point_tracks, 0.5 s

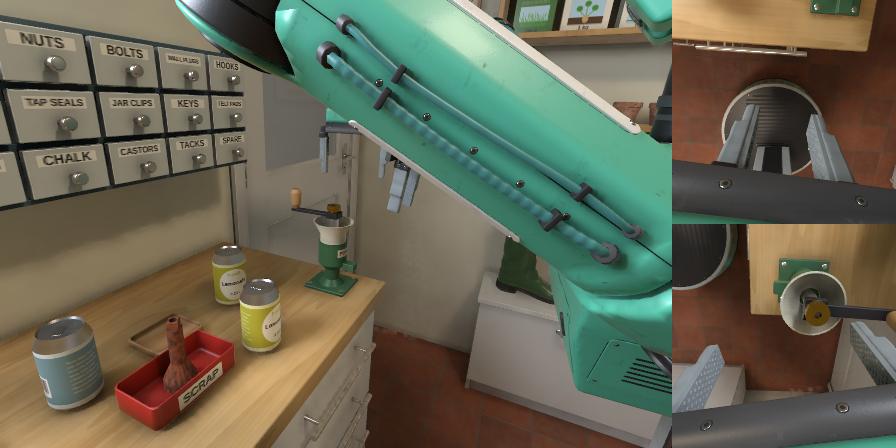R 35 -113 744, -4 95 32, -97 -11 21, 110. L 113 -39 619, -16 90 40, 55 -25 80, 42. Camera 412, 3 -95 -33
0: (355.1, 107.9, 0.705)
1: (383.1, 171.0, 0.730)
2: (321.8, 166.0, 0.758)
10: (417.8, 130.5, 0.571)
11: (407.1, 196.8, 0.644)
12: (392.7, 204.1, 0.595)

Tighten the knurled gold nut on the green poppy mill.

0: (359.8, 103.9, 0.699)
1: (388.2, 167.3, 0.727)
2: (325.6, 163.2, 0.748)
10: (417.5, 130.6, 0.572)
11: (406.8, 196.8, 0.644)
12: (392.4, 204.1, 0.595)
